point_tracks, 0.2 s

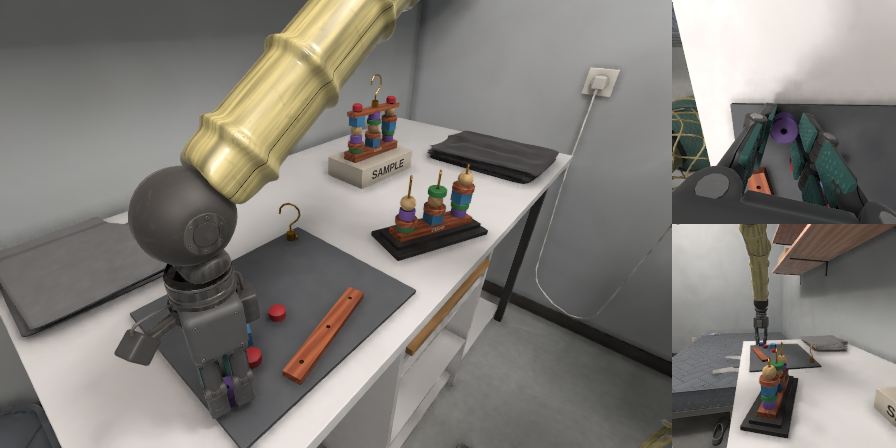R -132 191 433, 0 86 51, -52 -44 73, 29. Camera 1204, 1 -86 -52
0: (207.1, 308.5, 0.371)
1: (231.4, 398.2, 0.415)
2: (219.1, 367.1, 0.451)

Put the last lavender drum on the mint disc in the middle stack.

0: (206.0, 299.0, 0.365)
1: (229.1, 387.3, 0.413)
2: (219.4, 363.2, 0.441)
